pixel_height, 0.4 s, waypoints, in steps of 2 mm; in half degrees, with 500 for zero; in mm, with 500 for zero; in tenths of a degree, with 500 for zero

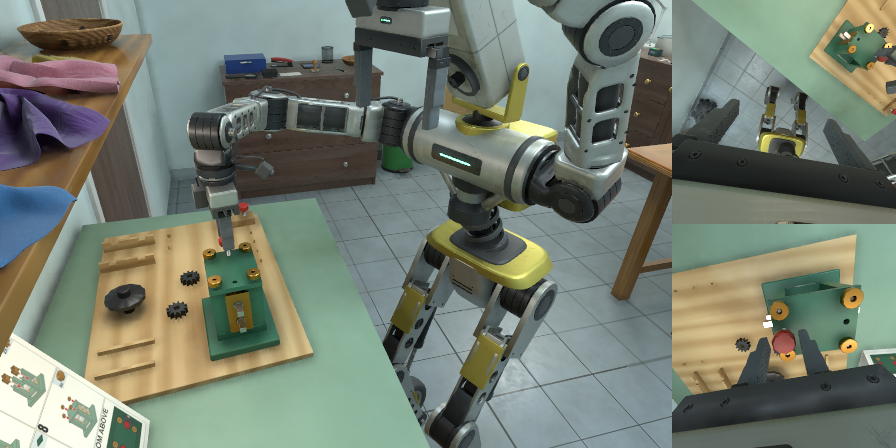R -209 474 745, 0 100 0, 38 0 -93, 38. L 76 181 597, 0 100 0, -64 0 77, 110. Base. Camera 1486, 0 51 86, 100 0 0

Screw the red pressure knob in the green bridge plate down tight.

R225236506500394500500 L394107652 B500500500
